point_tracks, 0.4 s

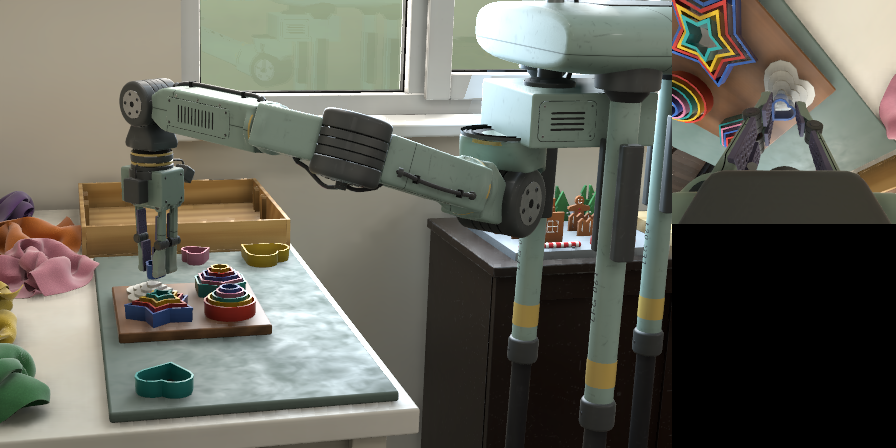R -279 57 1662, -2 97 25, -83 -15 53, 28. Base. Camera 547, 2 -97 -24
0: (151.7, 183.7, 1.633)
1: (165.3, 262.5, 1.649)
2: (142.3, 257.3, 1.675)
base: (0.000, 0.000, 0.000)

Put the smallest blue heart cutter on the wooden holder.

0: (150.6, 185.9, 1.633)
1: (162.4, 264.3, 1.651)
2: (141.3, 259.8, 1.672)
